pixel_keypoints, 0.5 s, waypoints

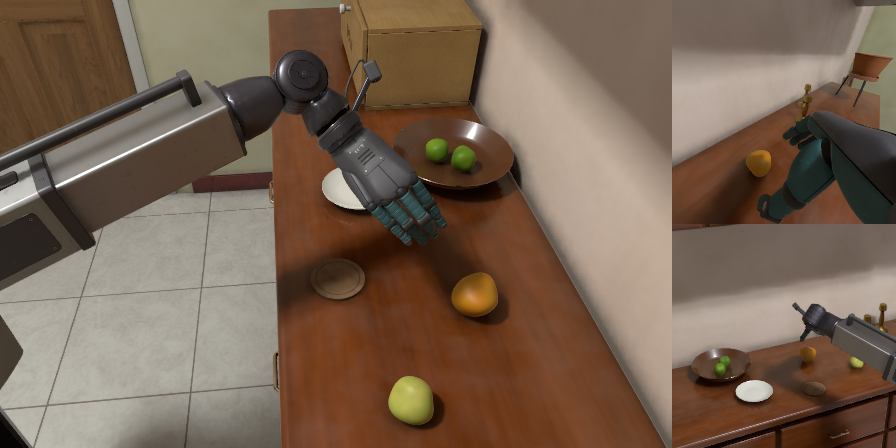R 112 -26 754, 50 51 70, 44 54 -71, 83, tips 15 -2 122, 21 96 121, 4 97 123, -12 97 120, -28 97 101. Camera 671, 0 -74 -67

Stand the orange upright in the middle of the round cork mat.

R608469509604523505647586511t500499500i500500500m500500500r500500500l500500500
